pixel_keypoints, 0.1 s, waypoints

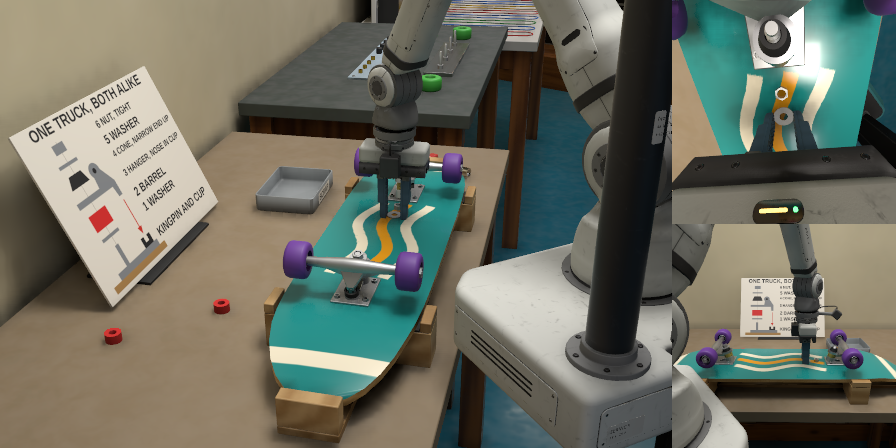R 100 -23 1413, 2 90 43, 96 10 -25, 24. Base. Camera 1489, -3 -90 -43

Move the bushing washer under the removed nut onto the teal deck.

R557380500542477501571481500 B501500500
